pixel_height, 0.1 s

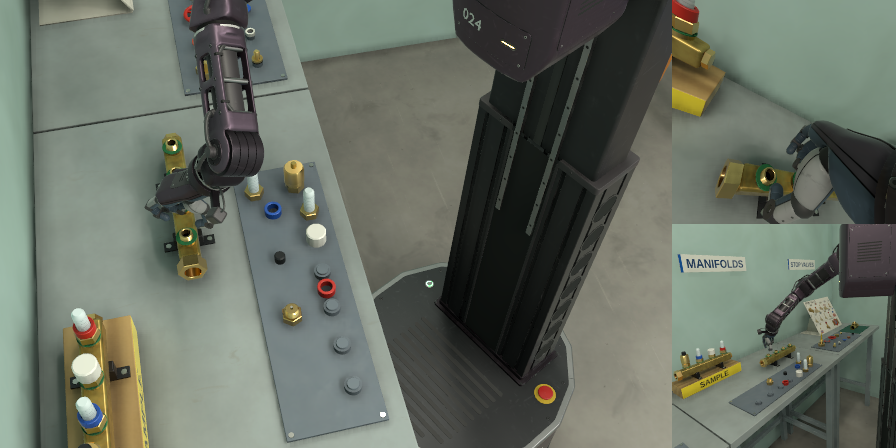R -232 1022 758, 0 100 0, -97 0 23, 26, tips 13 12 90, 13 66 91, 5 37 61, -9 34 53, -18 32 48. Base. Camera 1123, 0 80 60, 100 0 0

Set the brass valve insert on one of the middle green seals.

R181219109500500499499t500500500i500500500m500500501r500499502l500500501
